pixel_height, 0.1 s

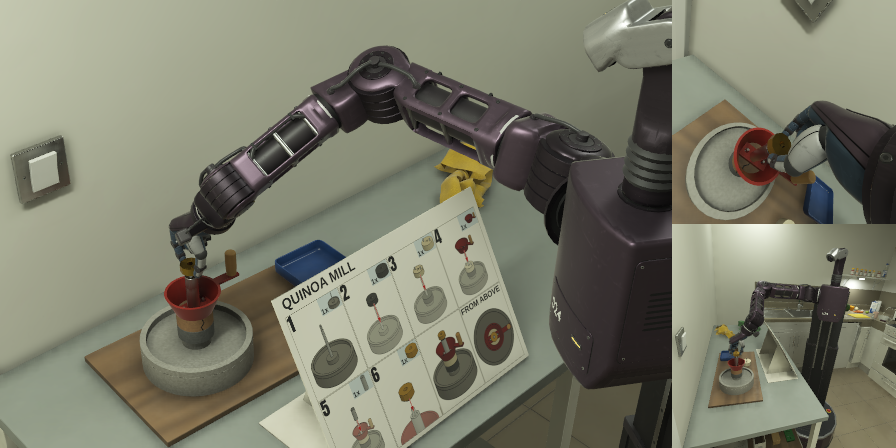R -216 974 1305, 1 100 0, -67 1 75, 14, tips 14 21 104, 12 59 105, 6 37 57, -8 34 52, -17 34 47. Base. Camera 1175, 0 57 82, 100 -1 0

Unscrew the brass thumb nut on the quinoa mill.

R190264202499442500487t501519494i503480494m500500498r500500499l500500498 B500500500
